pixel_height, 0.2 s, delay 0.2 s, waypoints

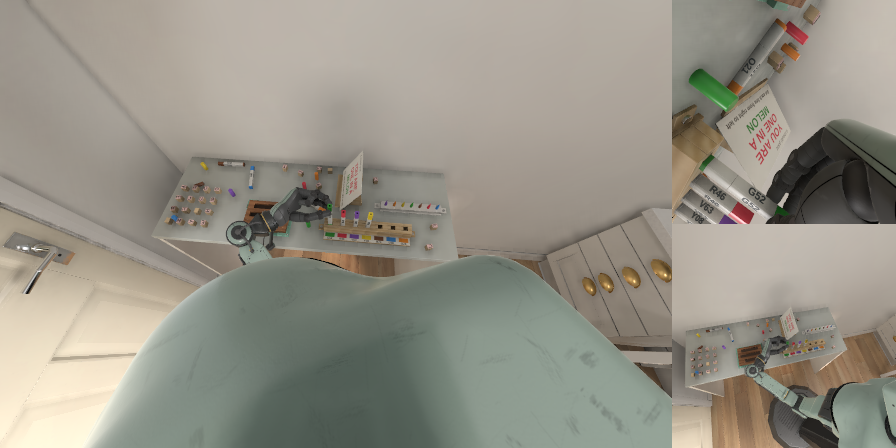R -31 605 376, 100 1 -7, 7 3 100, 9, tips 19 41 149, 31 69 150, 7 68 150, -13 52 68. Base. Head -33 62. Camera 739, 0 88 47, 100 0 0

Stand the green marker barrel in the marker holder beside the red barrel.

R325209126500500500491t503521494i497490496m500490496r500500500 B500500500 E502500
